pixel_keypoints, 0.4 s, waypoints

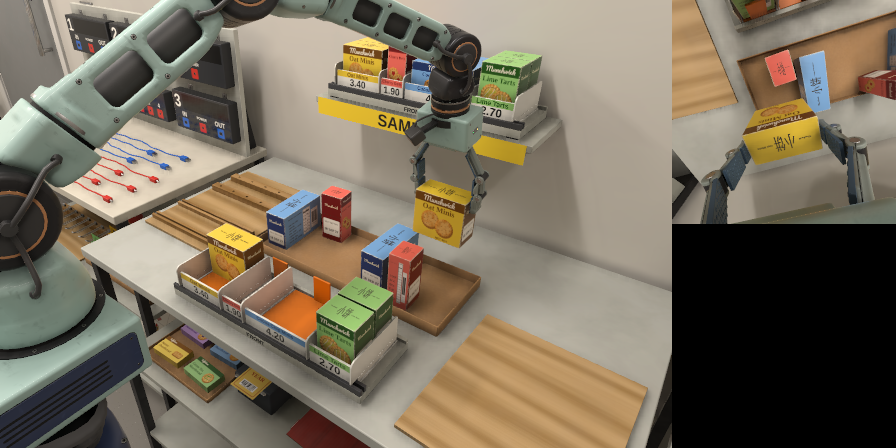R 211 -54 954, 11 76 64, -78 -33 53, 104. Base. Camera 665, -1 -85 -52

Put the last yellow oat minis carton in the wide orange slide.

R578356480606455482552428479 B500500500
